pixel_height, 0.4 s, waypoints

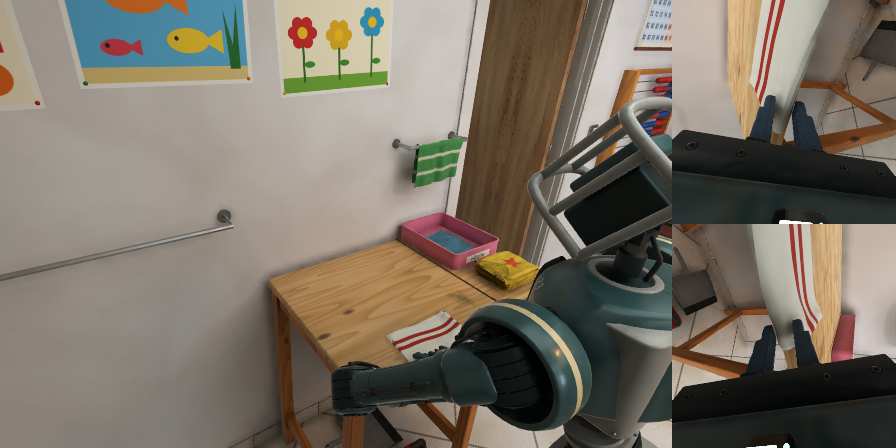R 378 762 834, -47 44 77, -24 -90 37, 22. L 232 762 751, -47 43 77, 23 90 -37, 23. Base. Camera 762, 0 43 90, 100 -1 0

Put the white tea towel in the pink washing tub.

R463336010500500500497 L418358007499500500498 B500500500
